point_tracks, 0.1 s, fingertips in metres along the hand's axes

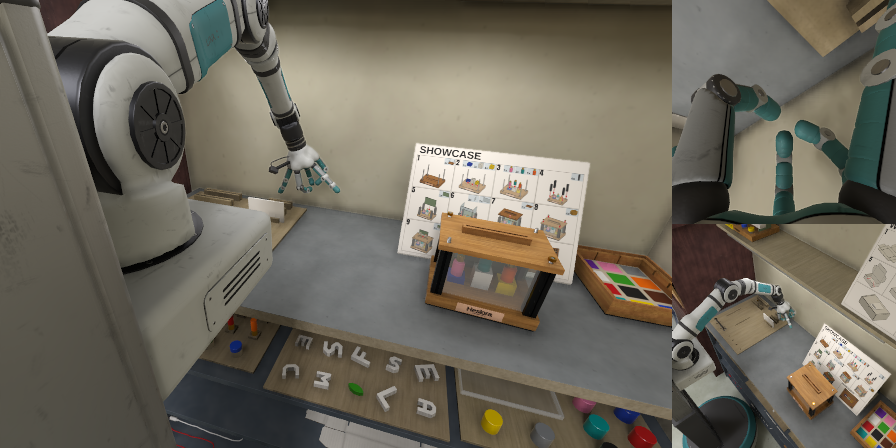R -76 -122 1042, 28 76 58, 41 -64 65, 22, tips 0 -19 133, 110 -35 132, 11 15 133, -11 16 133, -113 -36 129. Base. Camera 486, 6 -89 -46
0: (299.8, 154.4, 0.973)
1: (309.4, 190.1, 1.029)
2: (315.1, 182.9, 1.056)
3 thumb: (0.000, -0.019, 0.133)
4 index: (0.110, -0.035, 0.132)
5 middle: (0.011, 0.015, 0.133)
6 ring: (-0.011, 0.016, 0.133)
7 little: (-0.113, -0.036, 0.129)
base: (0.000, 0.000, 0.000)

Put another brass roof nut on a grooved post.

0: (299.4, 155.4, 0.975)
1: (309.0, 190.8, 1.032)
2: (314.6, 183.6, 1.059)
4 index: (0.113, -0.037, 0.128)
6 ring: (-0.010, 0.015, 0.133)
7 little: (-0.113, -0.036, 0.130)
